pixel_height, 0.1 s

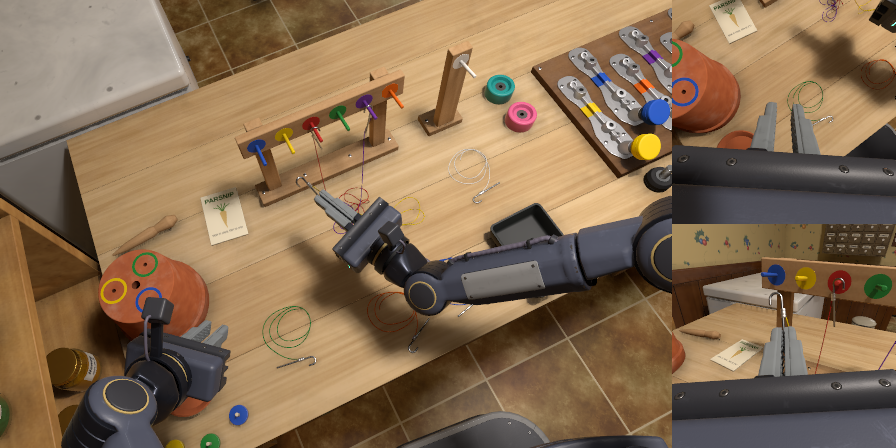R -61 719 364, -73 2 68, 67 -13 73, 2. L -210 674 141, 15 82 56, 97 0 -26, 15. Camera 879, -5 91 41, 100 6 0

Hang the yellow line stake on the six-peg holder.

R315193165505515513498 L211332205
